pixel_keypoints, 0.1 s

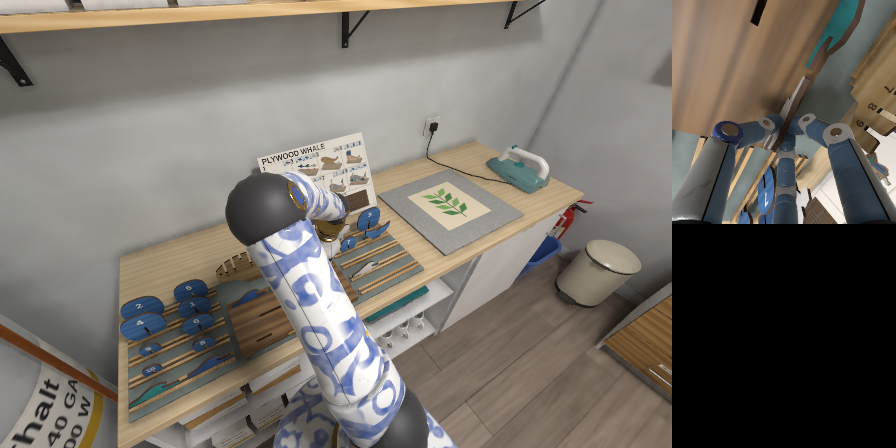R -53 121 845, -19 63 75, -44 -74 51, 1, tips 0 -10 146, 6 6 144, -4 6 144. Base. Camera 731, 0 -74 -68

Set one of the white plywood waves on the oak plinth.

R485518511485567490478546517t500531477i470480470m530478468 B500500500
